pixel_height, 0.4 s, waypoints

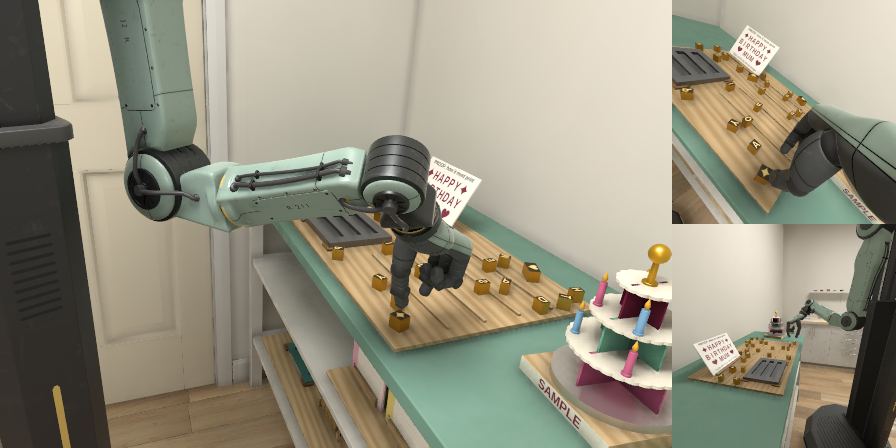R 143 374 666, -7 99 15, 77 -5 64, 18, tips 19 30 149, 20 82 150, 8 52 90, -13 49 80. Base. Camera 452, 2 38 93, 100 -6 0

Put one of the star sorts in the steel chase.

R408304059497500500501t500500499i500500500m500500500r500500499 B500500500
